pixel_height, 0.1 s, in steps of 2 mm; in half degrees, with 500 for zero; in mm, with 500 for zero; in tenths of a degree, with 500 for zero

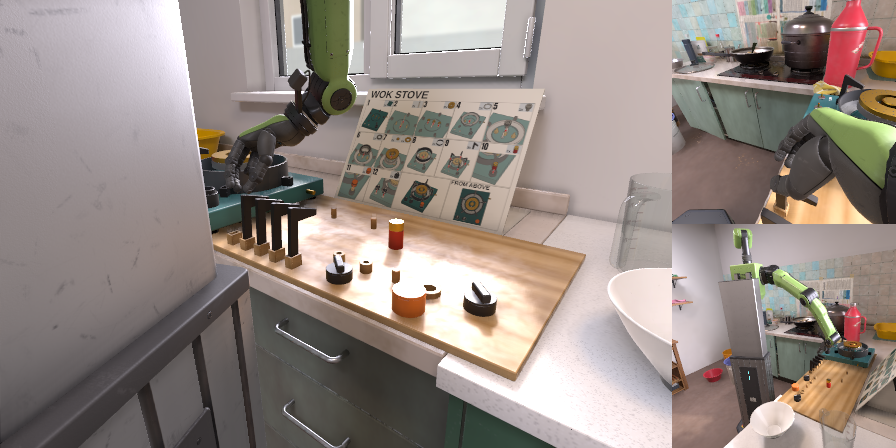R -165 169 655, -34 81 -47, -82 -1 57, 19, tips 15 30 125, 24 64 126, 6 64 126, -10 41 66. Base. Camera 1097, -1 35 94, 100 2 0

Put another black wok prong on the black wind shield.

R244184464500500500500t500500500m500501499r500500500 B500500500
